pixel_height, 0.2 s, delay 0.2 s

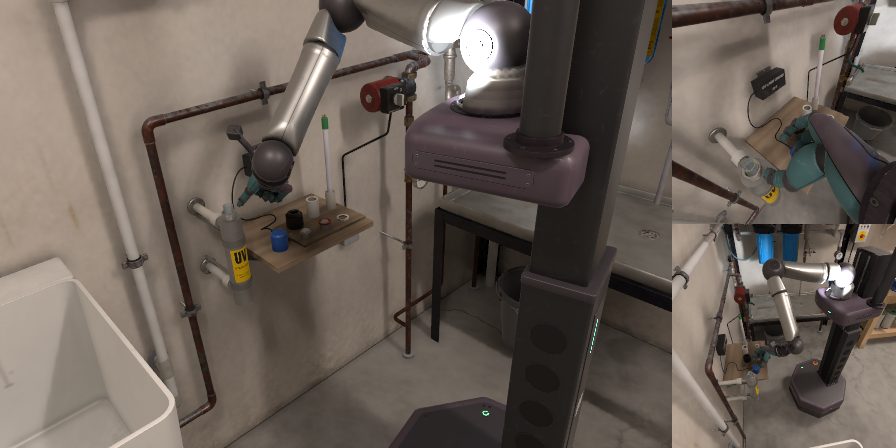R -220 491 1062, -59 75 28, 45 2 89, 27, tips 22 15 125, 21 78 125, 6 36 72, -9 33 67, -19 33 62. Base. Camera 663, -3 47 88, 100 6 0

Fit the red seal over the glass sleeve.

R290203126499501497499t500500500i500500500m500500500r500500500l501500500
